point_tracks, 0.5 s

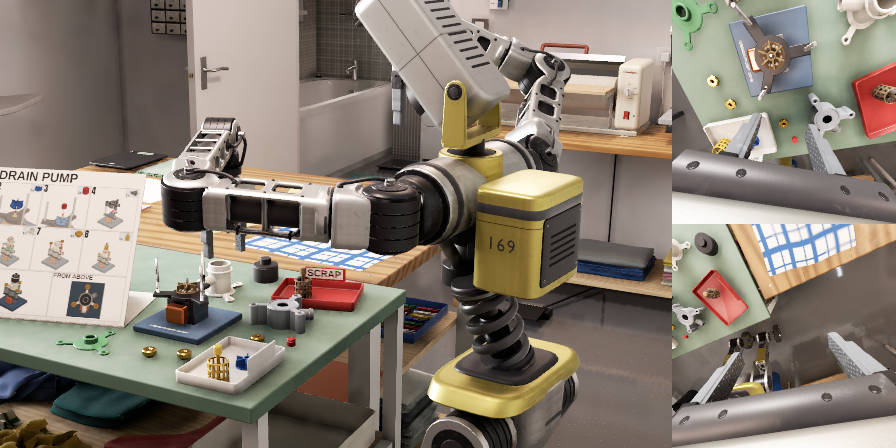R 163 -226 2054, 0 96 27, 60 -22 77, 110. L -203 43 1804, 0 96 27, 78 -17 61, 58. Base. Camera 704, 0 -96 -27
0: (415.2, 55.5, 2.021)
1: (396.4, 118.1, 2.004)
2: (430.3, 109.7, 2.104)
10: (221.3, 182.6, 1.771)
11: (241.4, 242.8, 1.827)
12: (205.4, 250.8, 1.780)
base: (0.000, 0.000, 0.000)

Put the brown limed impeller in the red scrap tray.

0: (415.3, 55.5, 2.021)
1: (396.5, 118.1, 2.004)
2: (430.4, 109.8, 2.104)
10: (182.6, 179.4, 1.804)
11: (204.0, 239.2, 1.858)
12: (165.7, 245.8, 1.817)
